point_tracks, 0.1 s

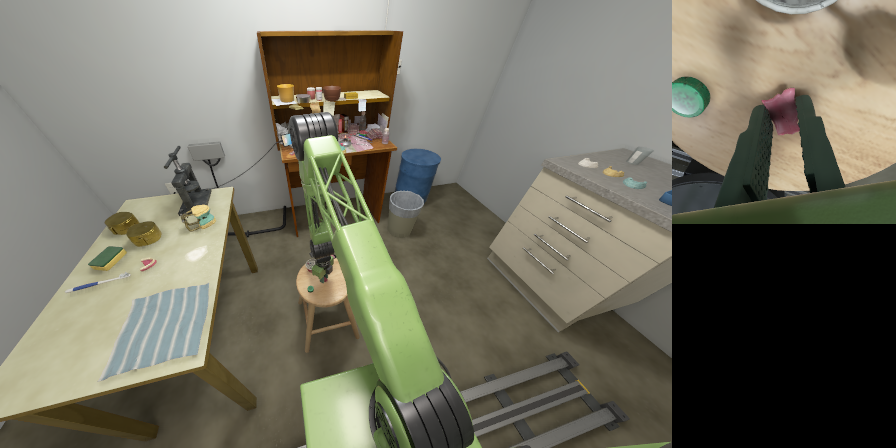R -60 279 1117, 0 74 67, 55 -56 62, 22. Camera 1419, 0 -74 -67
0: (322.1, 264.0, 1.037)
1: (320.6, 281.9, 1.104)
2: (325.5, 275.9, 1.130)

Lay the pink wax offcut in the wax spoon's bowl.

0: (322.1, 257.1, 1.012)
1: (321.2, 275.9, 1.079)
2: (324.8, 270.0, 1.105)
